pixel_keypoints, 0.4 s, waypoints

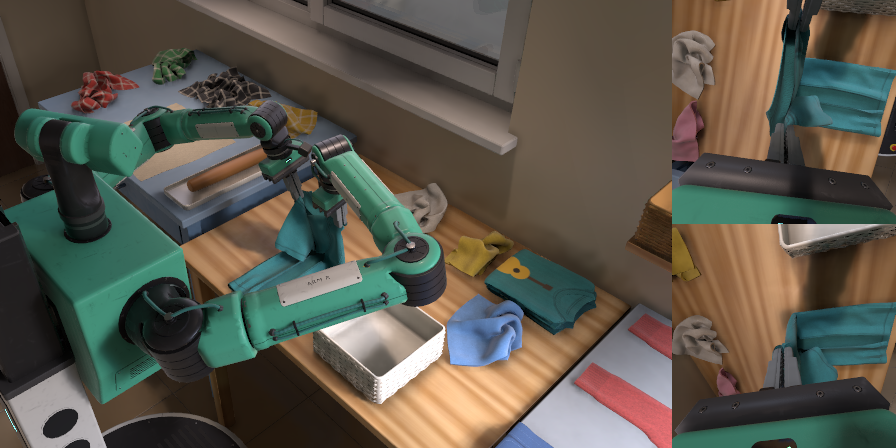R 10 -9 1520, 7 65 76, -71 57 -41, 3. L -95 -73 1600, 29 77 57, -72 57 -41, 2. Base. Camera 1114, 0 -78 -62

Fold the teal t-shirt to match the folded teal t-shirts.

R475477488486522489481528492 L422428489439488493444482491 B500501500
